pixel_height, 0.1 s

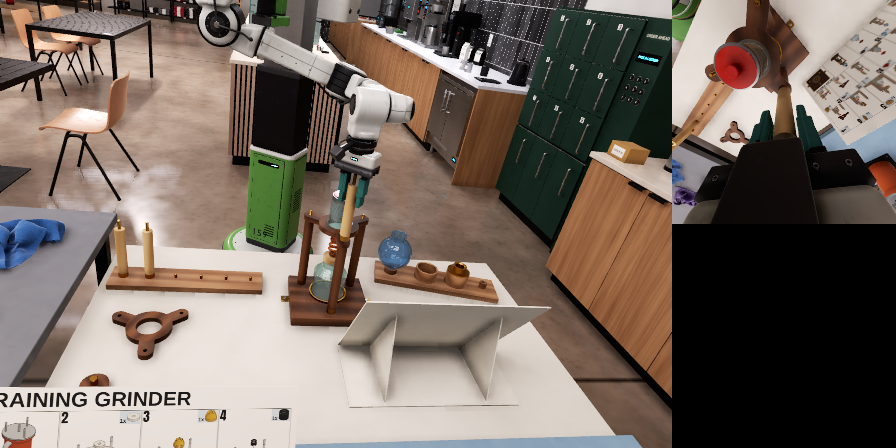R 102 444 980, 0 100 0, 89 0 -46, 35. Base. Camera 818, 7 47 88, 99 -15 0

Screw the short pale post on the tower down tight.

R350198375499500500465 B500500500
